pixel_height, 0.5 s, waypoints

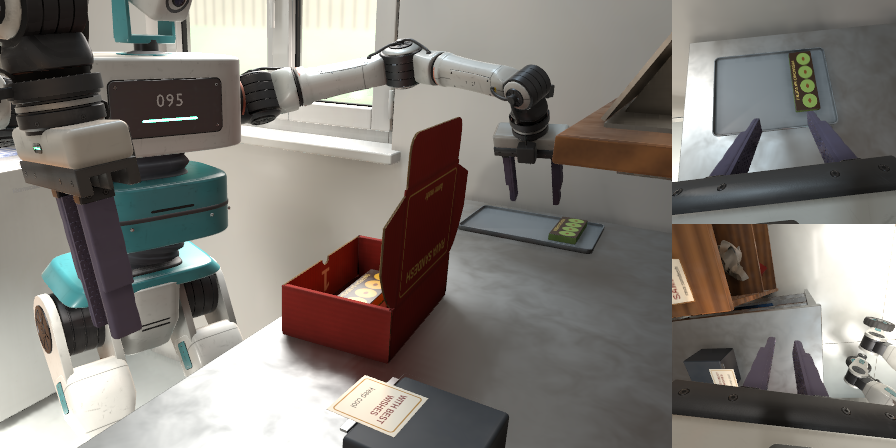R -185 236 464, 15 99 -1, -68 11 72, 28. L 411 298 1157, 30 85 43, 87 -6 -49, 72. Base. Camera 404, 1 30 95, 100 -3 0

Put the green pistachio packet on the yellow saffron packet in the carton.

R113315167500500500500 L569205070506502493500 B500500500
